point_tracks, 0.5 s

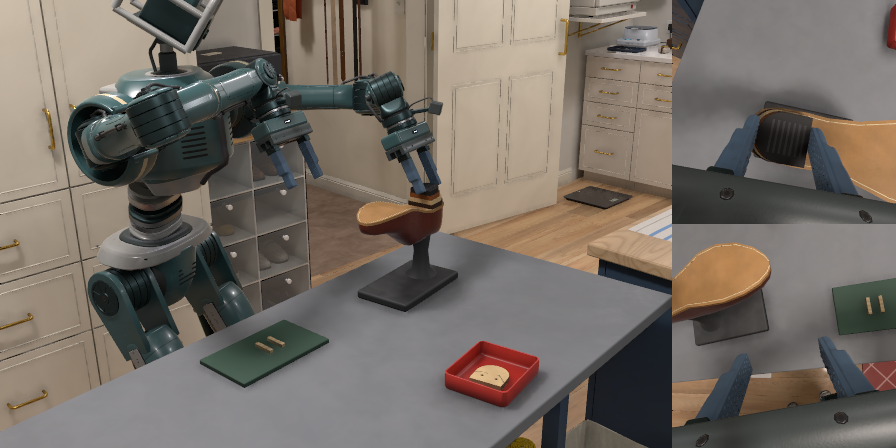R -62 -90 1499, 43 90 1, -62 30 -72, 67. L 185 -81 1591, 41 91 3, -62 30 -72, 48. Base. Camera 687, -3 -94 -34
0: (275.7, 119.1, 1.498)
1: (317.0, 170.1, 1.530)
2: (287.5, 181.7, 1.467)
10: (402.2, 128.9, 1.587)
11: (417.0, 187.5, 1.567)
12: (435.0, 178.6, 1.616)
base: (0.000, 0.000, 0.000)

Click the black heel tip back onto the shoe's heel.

0: (275.6, 119.3, 1.498)
1: (316.9, 170.3, 1.530)
2: (287.4, 181.9, 1.468)
10: (402.0, 126.9, 1.586)
11: (414.0, 187.0, 1.558)
12: (438.1, 174.9, 1.623)
